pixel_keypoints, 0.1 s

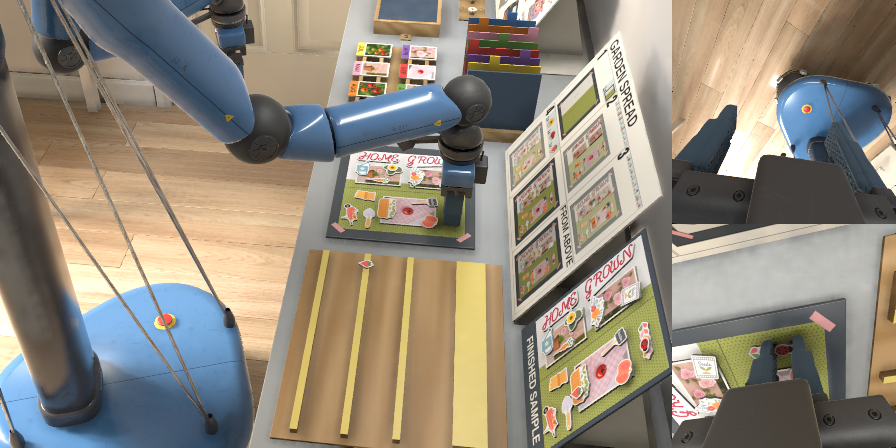R 194 -18 1415, 0 75 67, -12 66 -74, 19. L -205 -294 1696, 0 74 67, 23 65 -72, 94. Base. Camera 953, 0 -74 -67

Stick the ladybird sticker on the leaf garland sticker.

R621397500614467504614498496 L392199500 B500500500
